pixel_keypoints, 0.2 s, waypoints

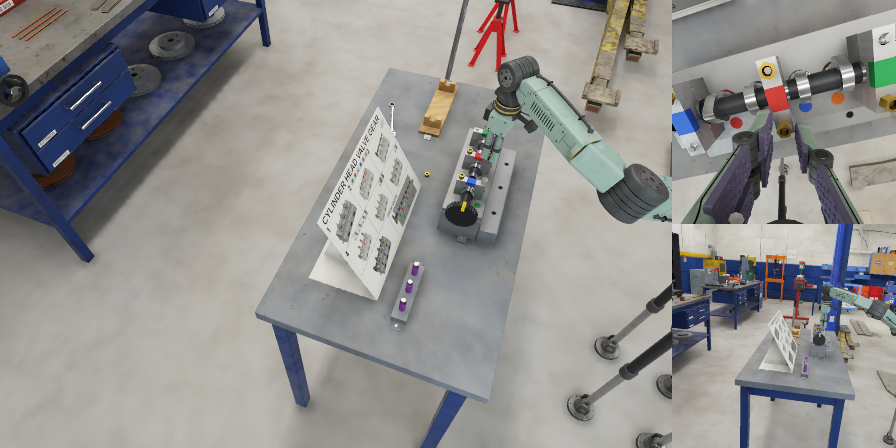R 424 -195 1292, 2 61 79, 60 -64 48, 21. Base. Camera 1107, -3 -60 -80

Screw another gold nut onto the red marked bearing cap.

R666339501655398500654382503 B500500500
